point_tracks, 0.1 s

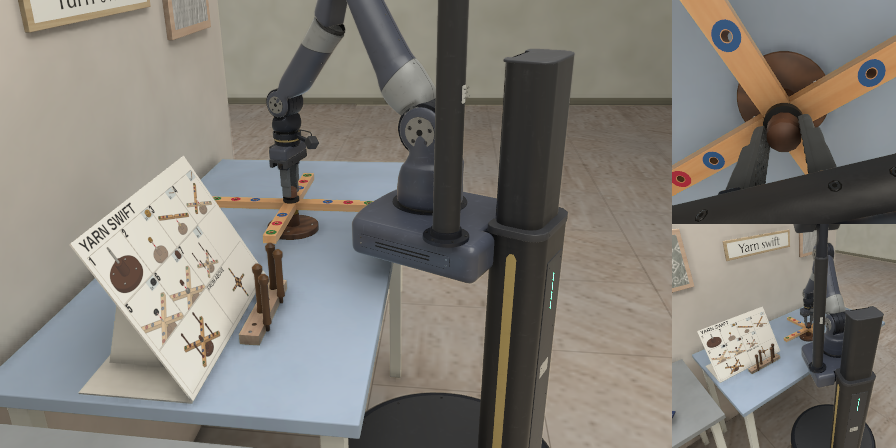R -114 -87 1641, 4 92 39, -41 37 -83, 31. Base. Camera 670, -4 -92 -39
0: (286.6, 142.7, 1.594)
1: (294.4, 185.5, 1.662)
2: (284.9, 192.0, 1.620)
base: (0.000, 0.000, 0.000)

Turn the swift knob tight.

0: (286.6, 142.8, 1.595)
1: (296.7, 186.7, 1.654)
2: (282.6, 190.9, 1.629)
